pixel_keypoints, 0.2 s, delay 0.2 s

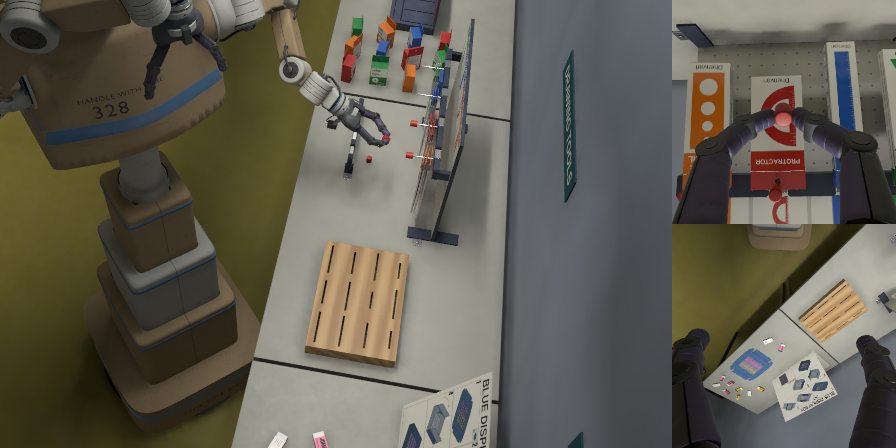R -274 -268 1421, -2 64 77, 84 -41 36, 126, tips 0 -74 146, 0 74 147. L 130 -233 2069, 77 47 44, 16 -80 58, 11, tips 0 13 146, 0 -14 146. Base. Camera 1729, 7 -57 -82

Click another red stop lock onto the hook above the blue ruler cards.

R342200500 L512307511554327495554335498t500492497i500512496 B500500500
